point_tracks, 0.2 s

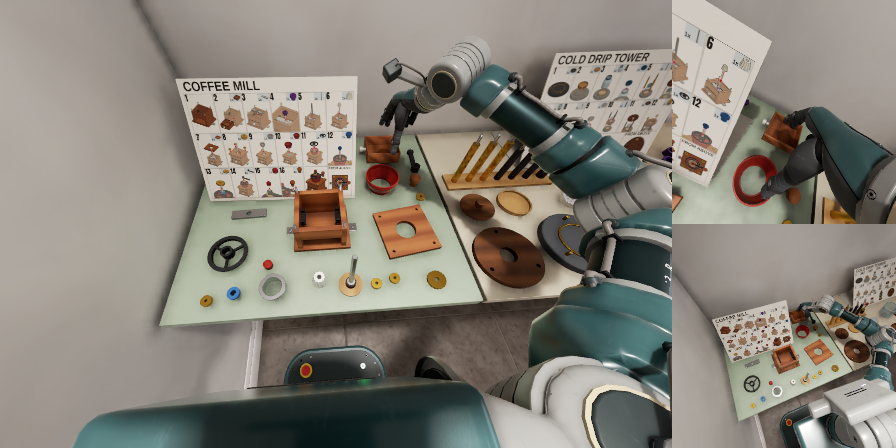R 138 -230 578, -21 55 81, -5 -83 55, 96, tips 15 -12 123, 24 105 124, 6 106 125, -10 40 66, -21 39 60. Base. Camera 516, 0 -54 -84
0: (410.9, 85.1, 0.481)
1: (392.6, 148.3, 0.546)
2: (384.5, 120.6, 0.610)
3: (0.015, -0.012, 0.123)
4: (0.024, 0.105, 0.124)
5: (0.006, 0.106, 0.125)
6: (-0.010, 0.040, 0.066)
7: (-0.021, 0.039, 0.060)
base: (0.000, 0.000, 0.000)

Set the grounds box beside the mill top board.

0: (402.4, 91.3, 0.539)
1: (383.8, 147.1, 0.604)
2: (377.6, 121.5, 0.667)
5: (0.005, 0.106, 0.125)
